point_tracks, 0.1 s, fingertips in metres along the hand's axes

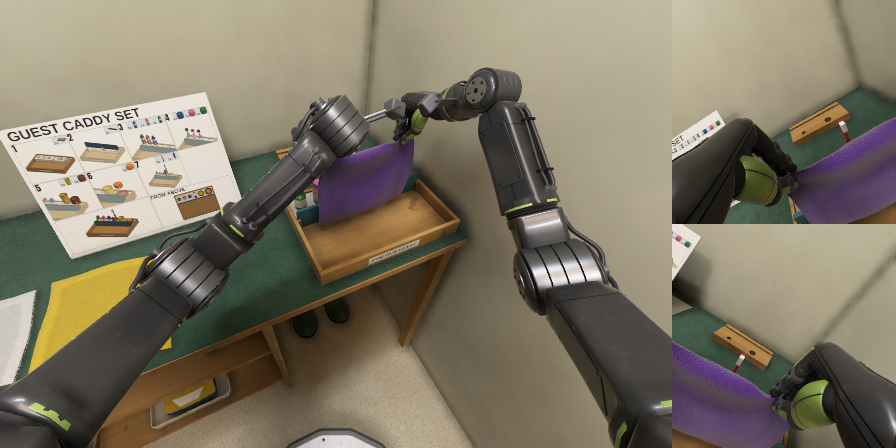R 145 -197 673, -23 49 84, -41 -83 37, 0, tips 14 37 125, 23 50 126, 3 50 125, -12 47 122, -27 49 109. L -22 -139 625, 2 42 91, 42 82 -39, 1, tips 16 -36 125, 21 -51 126, 5 -52 126, -13 -47 122, -28 -49 110. Base. Head 0 48. Camera 600, 0 -67 -75
0: (426.0, 88.9, 0.572)
1: (402.1, 138.4, 0.669)
2: (397.8, 132.0, 0.676)
3 thumb: (0.014, 0.037, 0.125)
4 index: (0.023, 0.050, 0.126)
5 middle: (0.003, 0.050, 0.125)
6 ring: (-0.012, 0.047, 0.122)
7 little: (-0.027, 0.049, 0.109)
10: (321.1, 112.5, 0.516)
11: (326.4, 159.8, 0.621)
12: (322.4, 152.4, 0.629)
13 thumb: (0.016, -0.036, 0.125)
14 index: (0.021, -0.051, 0.126)
15 middle: (0.005, -0.052, 0.126)
16 ring: (-0.013, -0.047, 0.122)
17 little: (-0.028, -0.049, 0.110)
base: (0.000, 0.000, 0.000)
head: (-0.001, 0.839)

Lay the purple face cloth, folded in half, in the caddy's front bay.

0: (427.9, 94.1, 0.572)
1: (403.7, 142.9, 0.669)
2: (399.4, 136.4, 0.676)
3 thumb: (0.018, 0.059, 0.116)
4 index: (0.019, 0.037, 0.121)
5 middle: (0.005, 0.045, 0.123)
7 little: (-0.027, 0.050, 0.109)
10: (322.8, 118.4, 0.516)
11: (327.8, 164.5, 0.621)
12: (323.9, 157.4, 0.629)
13 thumb: (0.017, -0.059, 0.117)
14 index: (0.020, -0.038, 0.120)
15 middle: (0.004, -0.046, 0.123)
16 ring: (-0.013, -0.046, 0.122)
